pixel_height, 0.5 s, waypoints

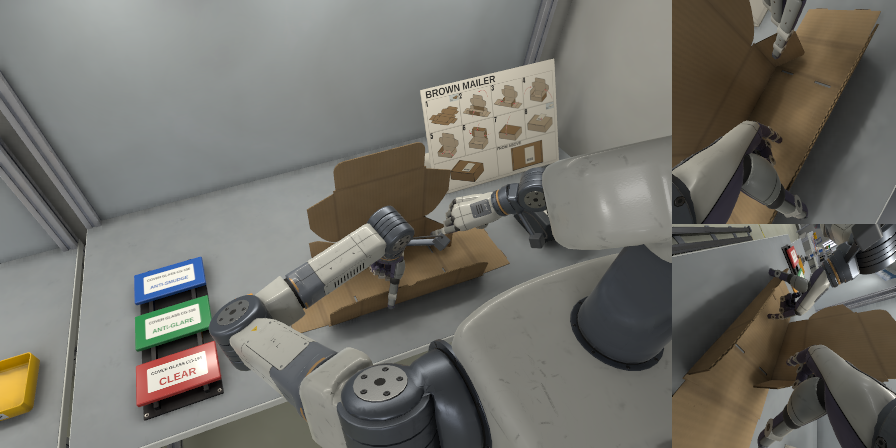R 254 789 693, -14 88 45, -97 -4 -22, 71, tips 15 -13 123, 15 104 124, 7 43 74, -10 40 65, -21 39 59. L 86 830 551, -6 91 -42, -11 -42 -90, 65, tips 14 8 124, 15 -100 125, 6 -43 75, -10 -40 66, -21 -38 60. Base. Camera 868, -4 74 68, 100 5 0

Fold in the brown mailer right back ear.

R469221086477501497501t500501500i500501500m500500500r500501501l501500500 L388293027492515501501t499502499i504503501m500500500r500500500l501500500 B500500500
